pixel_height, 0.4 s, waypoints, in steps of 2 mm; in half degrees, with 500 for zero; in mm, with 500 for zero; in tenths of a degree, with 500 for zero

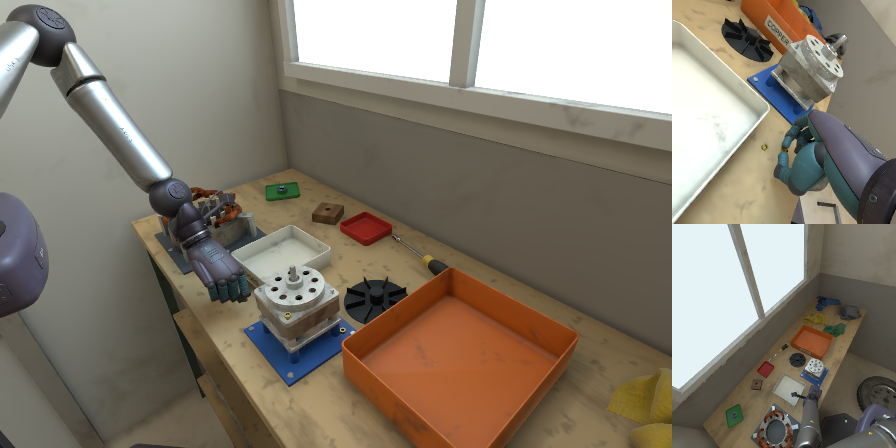R -236 519 583, 0 100 -1, 77 0 -64, 0, tips 17 35 106, 19 56 107, 6 44 64, -10 42 57, -22 41 52. Base. Camera 1360, -3 51 86, 100 5 0

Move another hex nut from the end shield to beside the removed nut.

R235307408500500500499t501503499i501497498m500500500r500501500l501499501 B500499500
